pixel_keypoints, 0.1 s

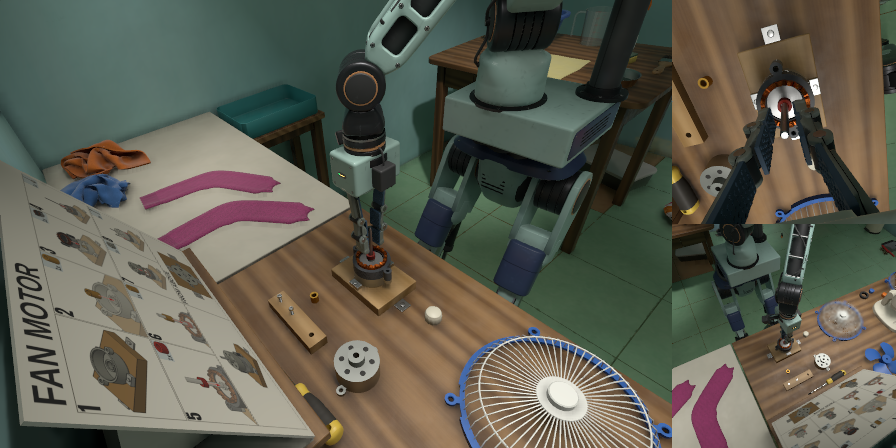R 61 24 692, 10 78 62, 77 -45 45, 23. Base. Camera 1338, -10 -77 -63

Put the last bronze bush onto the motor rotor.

R527402461521503463541485468
